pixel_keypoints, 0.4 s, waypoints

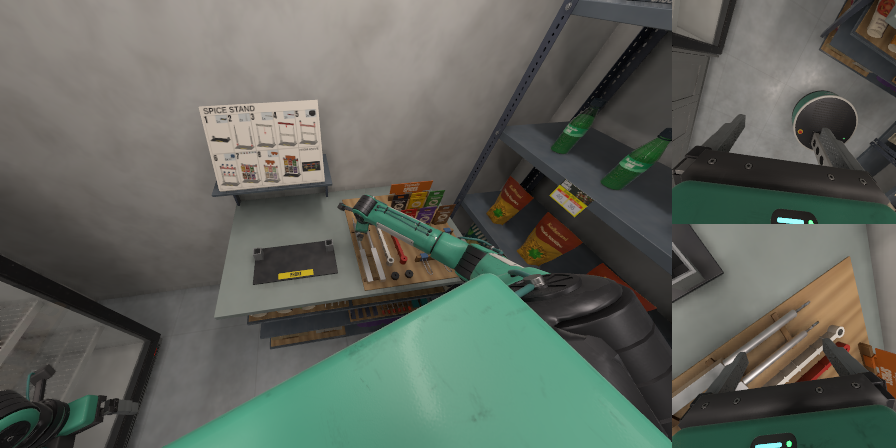R 113 7 967, 6 29 95, 19 -94 28, 110. L -521 442 496, 0 66 75, 90 -32 29, 110. Base. Head -26 49. Camera 1687, 0 -66 -75

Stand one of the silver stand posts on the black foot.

R526489503516532467535504489 L214797501 E501500
